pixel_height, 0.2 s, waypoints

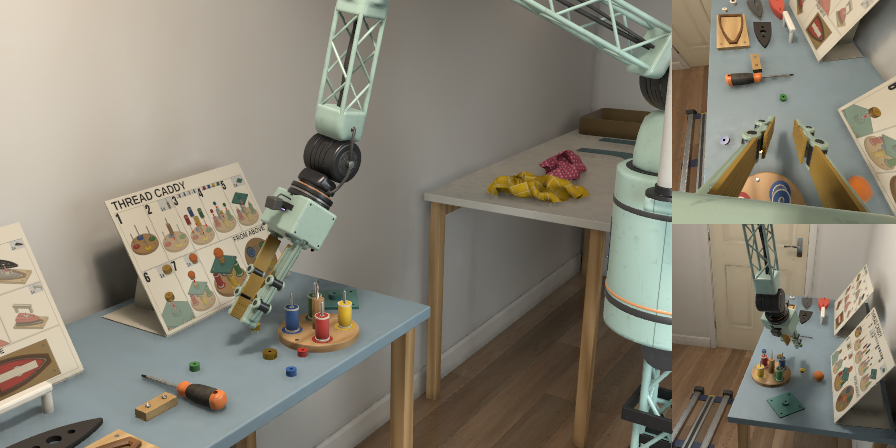R -176 625 1488, -49 81 -33, -56 0 83, 37. Base. Camera 713, 0 29 96, 100 1 0

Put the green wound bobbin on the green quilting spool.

R224321078494501510500 B500500500
